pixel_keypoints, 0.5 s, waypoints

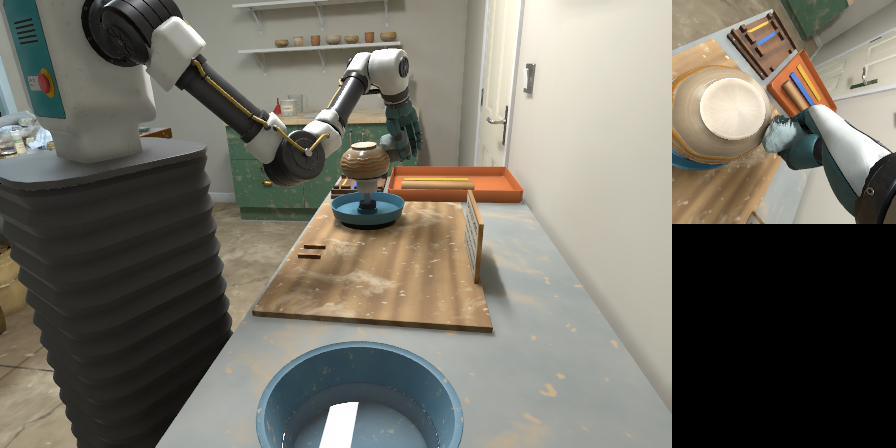R 168 -171 1058, 26 96 13, 14 -17 98, 0, tips 17 46 121, 22 59 125, 4 55 125, -13 51 122, -28 54 109. Base. Camera 412, -5 -93 -36

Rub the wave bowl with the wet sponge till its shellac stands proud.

R548319497563389496563388496t501521489i498483493m500493496 B500500500
